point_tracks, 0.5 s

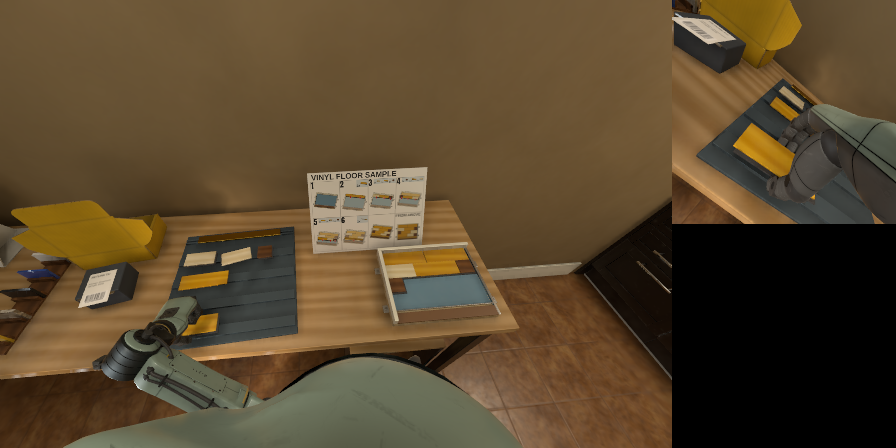R -426 296 730, -1 62 78, -16 -77 61, 52, tips 19 20 149, 31 91 150, 8 91 150, -13 51 68. Base. Head 23 49. Camera 1655, 0 -66 -75
0: (166.9, 310.6, 0.636)
1: (185.8, 338.2, 0.708)
2: (190.6, 312.7, 0.752)
3: (0.019, 0.020, 0.149)
4: (0.031, 0.091, 0.150)
5: (0.008, 0.091, 0.150)
6: (-0.013, 0.051, 0.068)
base: (0.000, 0.000, 0.000)
head: (0.398, 0.848)

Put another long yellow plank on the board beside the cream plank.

0: (197.7, 295.4, 0.620)
1: (214.1, 323.1, 0.695)
2: (216.6, 303.1, 0.731)
3: (0.020, 0.030, 0.148)
4: (0.030, 0.086, 0.150)
5: (0.008, 0.087, 0.149)
6: (-0.013, 0.051, 0.067)
